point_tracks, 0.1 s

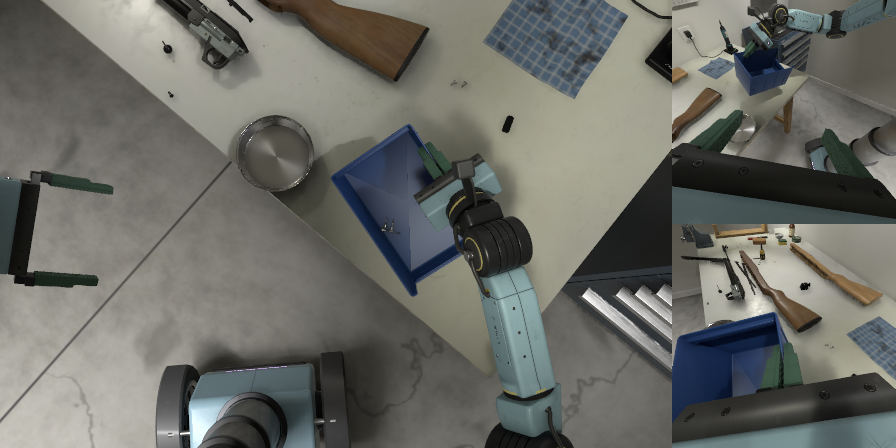R 144 -110 913, -33 -67 66, 82 -55 -15, 3. L -312 14 760, 84 13 53, -19 98 7, 110. Camera 1134, 0 -13 -99
0: (464.2, 202.4, 0.834)
1: (421.5, 156.4, 0.915)
2: (433.8, 148.2, 0.912)
10: (-12.8, 222.1, 0.697)
11: (85.9, 282.4, 0.765)
12: (102.2, 184.4, 0.756)

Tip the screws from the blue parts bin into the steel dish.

0: (453.0, 196.7, 0.824)
1: (406.0, 149.3, 0.898)
2: (416.3, 140.6, 0.894)
10: (-13.0, 222.2, 0.697)
11: (85.7, 282.6, 0.765)
12: (102.0, 184.6, 0.755)
